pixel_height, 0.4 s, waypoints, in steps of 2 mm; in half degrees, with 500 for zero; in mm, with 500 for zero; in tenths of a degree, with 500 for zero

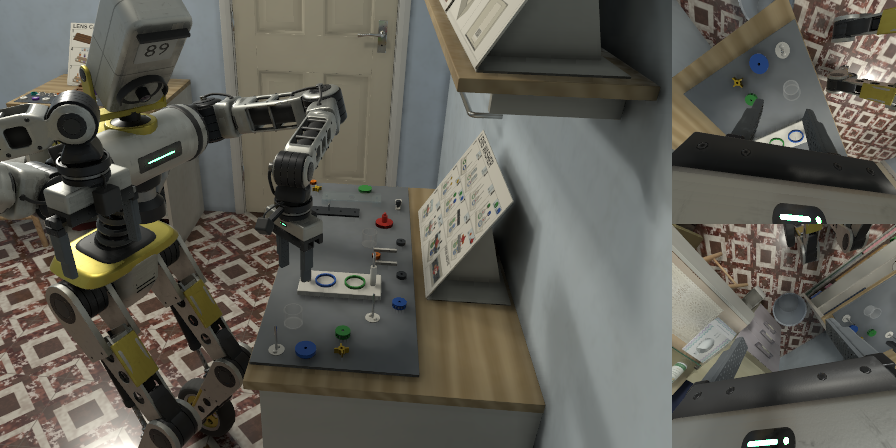R -343 459 710, 0 100 0, 49 0 87, 110. L -68 611 894, 0 100 0, -69 0 72, 56. Base. Camera 1539, 1 50 87, 100 -2 0

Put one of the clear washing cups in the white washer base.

R103250540 L293289431500429500500 B500500500
